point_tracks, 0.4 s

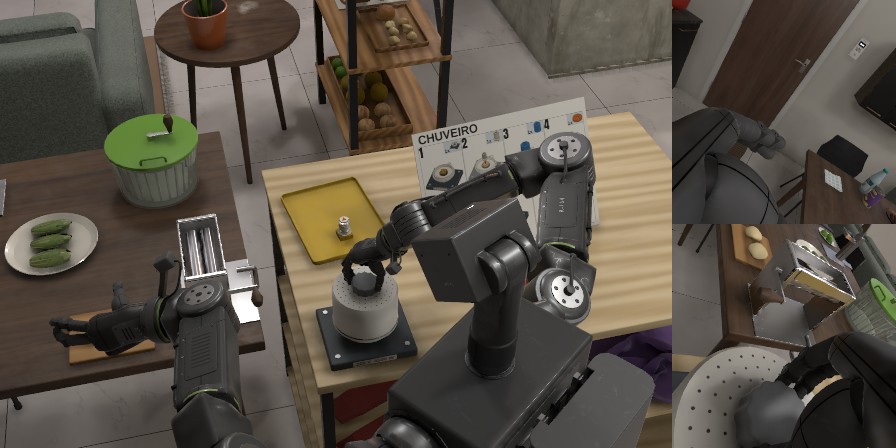R 57 115 1761, 4 75 66, -89 -26 36, 43, tips 13 12 105, 19 68 105, 3 67 105, -8 34 50, -18 33 45. L -348 116 1258, -61 -25 76, 74 -52 42, 81, tips 13 11 103, 20 -89 104, 5 -89 105, -8 -34 56, -18 -33 50. Base. Camera 1412, -3 -75 -66
0: (362.5, 236.2, 1.681)
1: (378.5, 285.9, 1.749)
2: (349.7, 276.8, 1.772)
3: (0.013, 0.012, 0.105)
4: (0.019, 0.068, 0.105)
5: (0.003, 0.067, 0.105)
6: (-0.008, 0.034, 0.050)
7: (-0.018, 0.033, 0.045)
10: (123.7, 334.8, 1.167)
11: (117.4, 285.9, 1.279)
12: (56.1, 326.3, 1.237)
13: (0.013, 0.011, 0.103)
14: (0.020, -0.089, 0.104)
15: (0.005, -0.089, 0.105)
16: (-0.008, -0.034, 0.056)
17: (-0.018, -0.033, 0.050)
base: (0.000, 0.000, 0.000)

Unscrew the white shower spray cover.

0: (363.0, 235.9, 1.681)
1: (374.7, 276.6, 1.769)
2: (352.9, 284.7, 1.754)
3: (0.014, 0.050, 0.091)
4: (0.019, 0.046, 0.100)
5: (0.005, 0.046, 0.098)
6: (-0.008, 0.035, 0.048)
7: (-0.018, 0.034, 0.043)
10: (122.9, 335.5, 1.166)
11: (116.6, 286.5, 1.278)
12: (55.3, 327.0, 1.236)
13: (0.013, 0.010, 0.103)
15: (0.006, -0.089, 0.105)
